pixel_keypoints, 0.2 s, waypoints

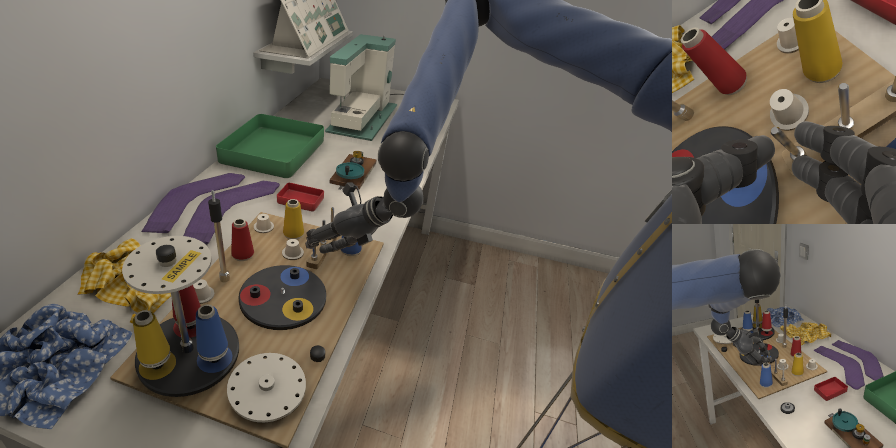R -39 43 1085, -65 35 68, 71 -3 70, 15, tips 0 -19 177, 15 18 178, -15 18 178. Base. Camera 1503, 4 -81 -58

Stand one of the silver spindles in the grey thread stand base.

R516501505478529508484527499t500508500i500490500m500491500 B499500500
